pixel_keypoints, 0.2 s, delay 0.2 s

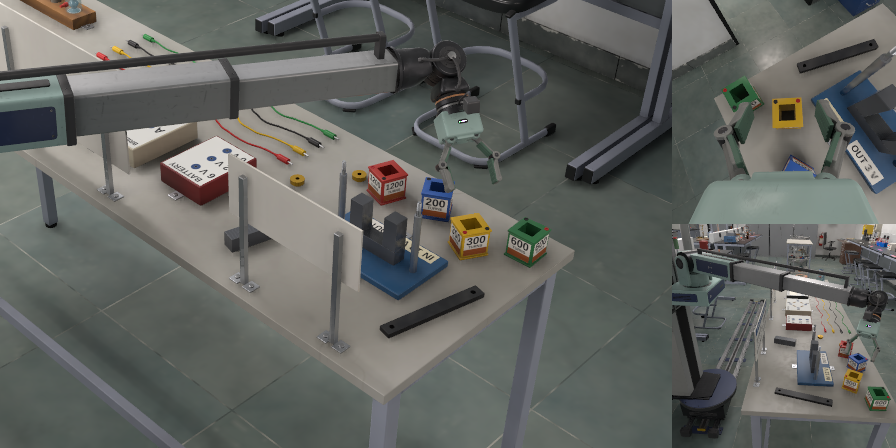R 246 -73 2010, 23 96 -16, -95 18 -25, 78. Base. Camera 1260, 4 -80 -59

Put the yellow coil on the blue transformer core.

R618361508658448508609461507
